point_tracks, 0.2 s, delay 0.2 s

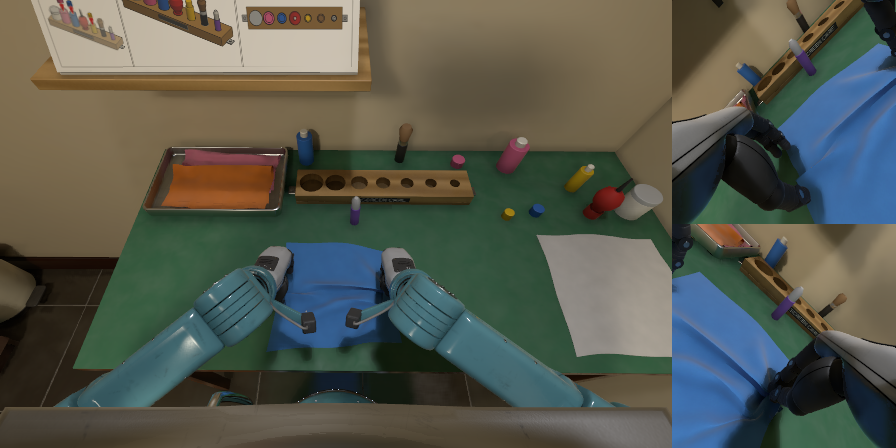R 98 117 599, 0 53 85, 6 -85 53, 0, tips 15 42 123, 22 48 125, 8 51 125. L -98 115 589, 0 54 84, -5 84 -54, 52, tips 15 -13 125, 21 -81 126, 4 -81 125. Base. Head 0 57. Camera 1361, 0 -54 -84
0: (397.2, 257.0, 0.497)
1: (386.7, 289.4, 0.594)
2: (386.4, 279.5, 0.604)
3: (0.015, 0.042, 0.123)
4: (0.022, 0.048, 0.125)
5: (0.008, 0.051, 0.125)
10: (271.7, 255.4, 0.488)
11: (279.8, 303.3, 0.570)
12: (285.4, 266.8, 0.609)
13: (0.015, -0.013, 0.125)
14: (0.021, -0.081, 0.126)
15: (0.004, -0.081, 0.125)
base: (0.000, 0.000, 0.000)
head: (0.000, 1.000)

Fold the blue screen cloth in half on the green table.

3: (0.020, 0.073, 0.106)
4: (0.017, 0.024, 0.112)
5: (0.005, 0.040, 0.119)
10: (274.6, 255.8, 0.491)
11: (282.7, 302.1, 0.574)
12: (287.4, 268.3, 0.610)
13: (0.016, -0.019, 0.125)
14: (0.021, -0.079, 0.126)
head: (0.002, 1.000)
